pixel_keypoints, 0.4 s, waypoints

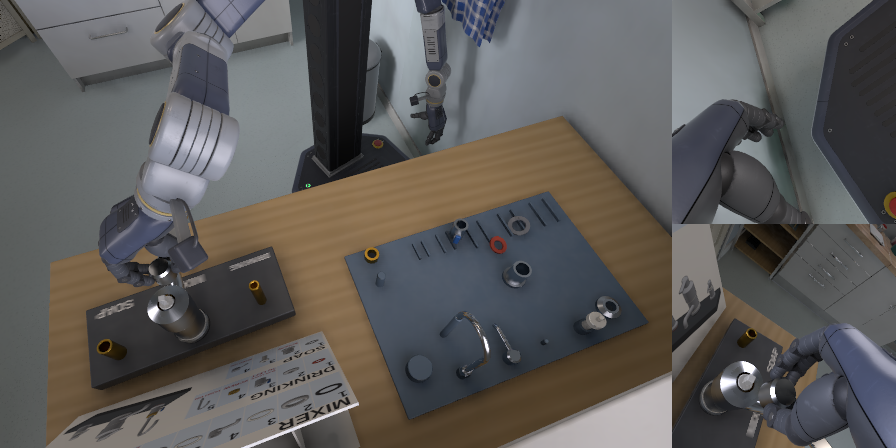R -239 62 522, 0 50 87, -96 24 -13, 23, tips 16 28 124, 24 65 125, 6 67 125, -10 43 56, -22 42 51. L 319 -357 1442, -29 10 95, -53 -85 -7, 96, tips 15 12 123, 21 -106 124, 4 -106 125, -13 -107 122, -28 -104 102. Base. Camera 1505, 0 -50 -86

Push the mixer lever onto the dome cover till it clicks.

R264521463321573475303595466t503527490i497486495m500487495r500499500l500500500 L600340500 B500500500
